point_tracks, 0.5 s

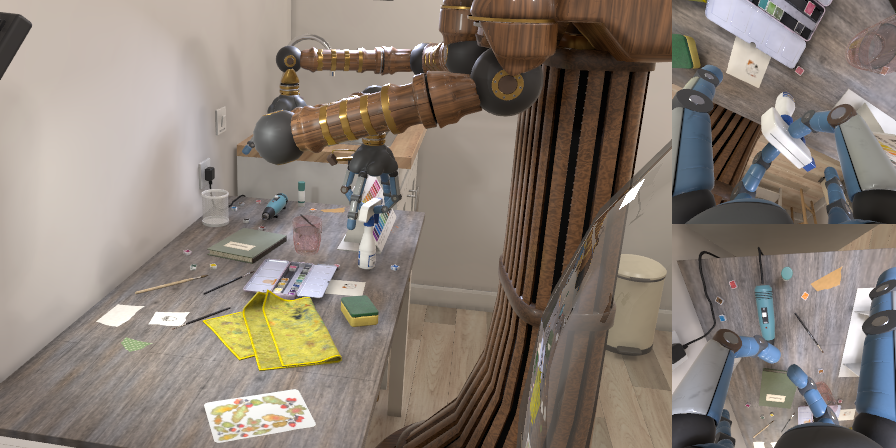R -146 -226 2285, -2 95 32, 51 29 -81, 21, tips 0 -20 163, 144 0 160, 0 20 163, -146 0 157. L 90 -32 1886, -2 94 33, -89 -17 42, 19, tips 0 22 163, 116 0 177, 0 -17 163, -116 0 177. Base. Camera 749, 3 -95 -33
0: (288.3, 112.4, 2.246)
1: (285.2, 149.3, 2.301)
2: (291.2, 152.0, 2.269)
3: (0.000, -0.020, 0.163)
4: (0.144, 0.000, 0.160)
5: (0.000, 0.020, 0.163)
6: (-0.146, 0.000, 0.157)
10: (371.7, 165.3, 1.847)
11: (362.8, 209.3, 1.894)
12: (376.8, 211.8, 1.878)
13: (0.000, 0.022, 0.163)
14: (0.116, 0.000, 0.177)
15: (0.000, -0.017, 0.163)
16: (-0.116, 0.000, 0.177)
base: (0.000, 0.000, 0.000)

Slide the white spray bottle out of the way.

0: (288.2, 112.4, 2.246)
1: (285.1, 149.3, 2.301)
2: (291.1, 152.0, 2.268)
3: (0.000, -0.020, 0.162)
4: (0.147, 0.000, 0.156)
5: (0.000, 0.020, 0.162)
10: (377.0, 171.9, 1.785)
11: (370.6, 217.8, 1.829)
12: (379.4, 219.3, 1.818)
13: (0.000, 0.016, 0.160)
14: (0.115, 0.000, 0.177)
15: (0.000, -0.010, 0.157)
